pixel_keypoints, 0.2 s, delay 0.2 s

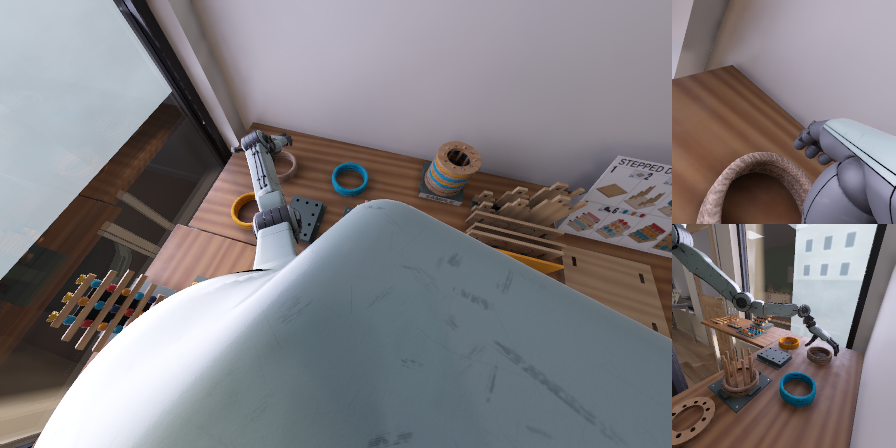R -252 -271 1020, 1 43 90, 18 -89 42, 115, tips 20 -36 133, 27 147 134, 5 148 134, -16 148 130. Base. Head -57 64. Camera 1672, 0 -44 -90

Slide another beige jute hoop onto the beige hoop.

R435379518437427516446391515t500500500i500500500m500500500r500500500 B500500500
